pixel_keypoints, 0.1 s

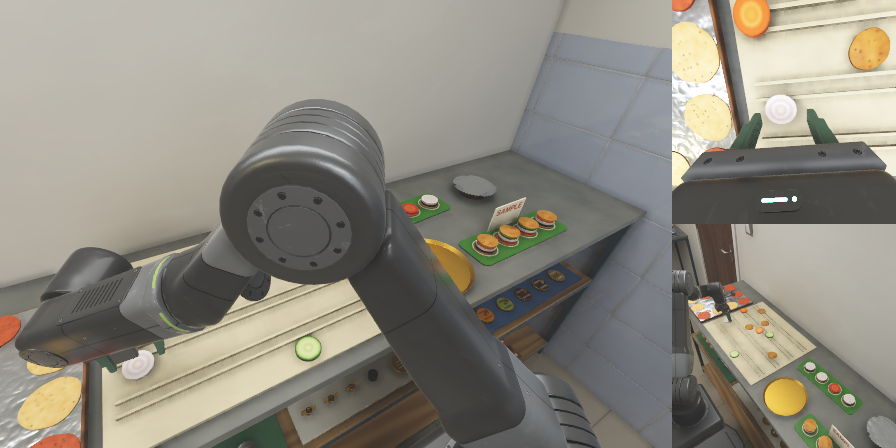R -349 230 586, -17 69 70, 87 -23 44, 65. Base. Camera 601, 3 -80 -60

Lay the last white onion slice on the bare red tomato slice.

R278651498270714498325685499
